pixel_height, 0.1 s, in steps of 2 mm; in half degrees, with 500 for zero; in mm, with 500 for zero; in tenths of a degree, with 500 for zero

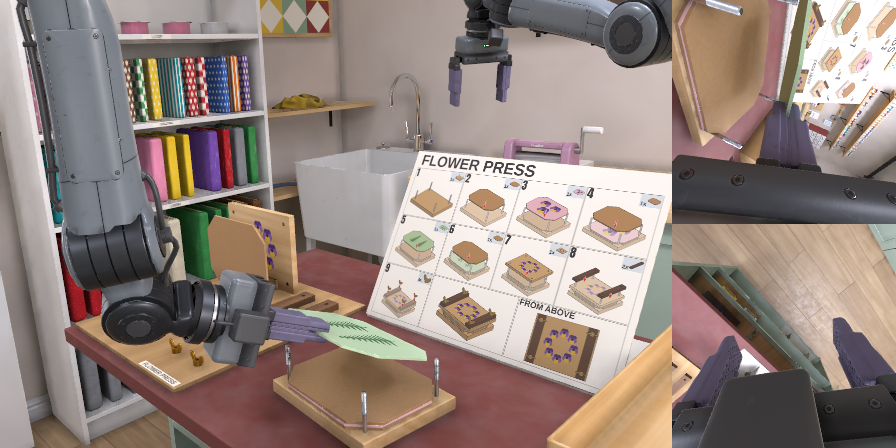R 291 87 1292, -1 99 16, 97 -3 24, 94. L -38 308 672, 85 36 39, 30 -93 22, 2. Base. Camera 1286, -1 26 97, 100 4 0

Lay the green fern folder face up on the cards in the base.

R477096600 L316331487500500500498 B500500500
